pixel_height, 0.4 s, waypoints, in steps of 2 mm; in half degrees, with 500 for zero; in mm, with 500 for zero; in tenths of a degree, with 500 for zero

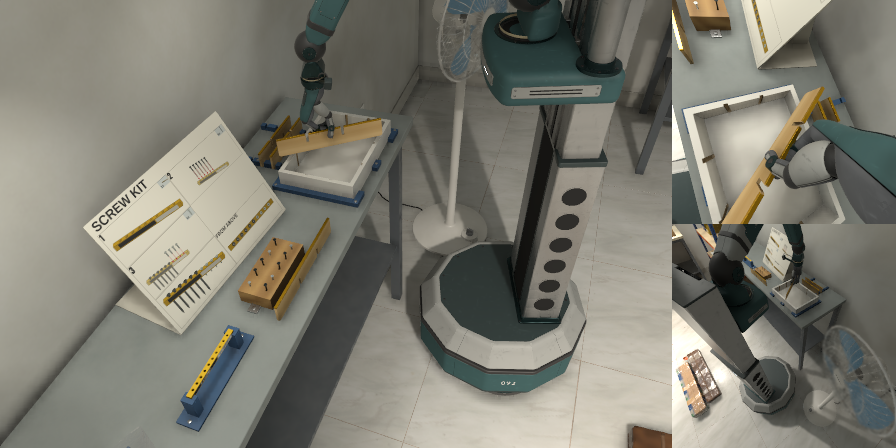R -83 878 1254, 59 81 6, -80 59 -8, 0, tips 39 53 114, 19 41 116, 6 39 94. Base. Camera 1837, -6 70 71, 100 8 0

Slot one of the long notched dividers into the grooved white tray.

R339126480500432500500t492498502i500498498m500500500 B500500500
